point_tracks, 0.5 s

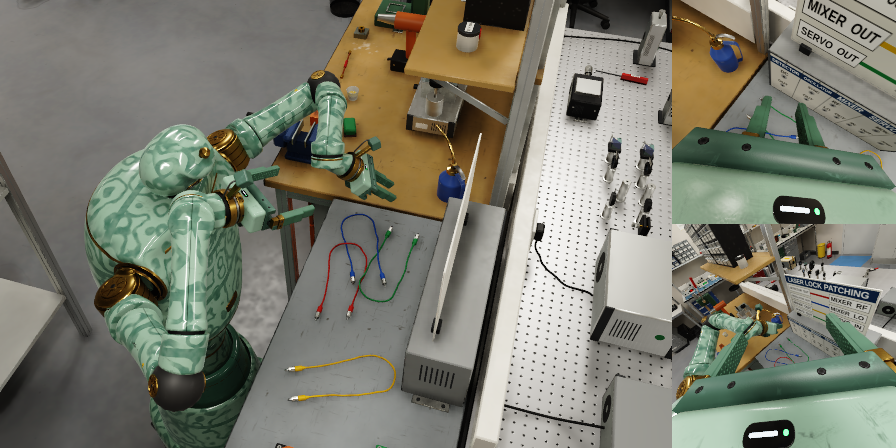R -88 -63 1279, 77 -24 59, 58 65 -49, 110. L 133 -84 1680, 73 37 57, 8 79 -61, 34. Base. Camera 1475, -1 -67 -75
0: (234.7, 204.3, 1.208)
1: (270.5, 169.0, 1.311)
2: (307.9, 212.0, 1.247)
10: (354.0, 169.3, 1.612)
11: (389.8, 197.8, 1.663)
12: (387.1, 181.3, 1.697)
base: (0.000, 0.000, 0.000)

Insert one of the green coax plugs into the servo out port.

0: (234.9, 204.0, 1.208)
1: (270.7, 168.7, 1.310)
2: (308.1, 211.7, 1.247)
10: (374.7, 195.1, 1.653)
11: (401.8, 214.1, 1.739)
12: (388.8, 201.2, 1.767)
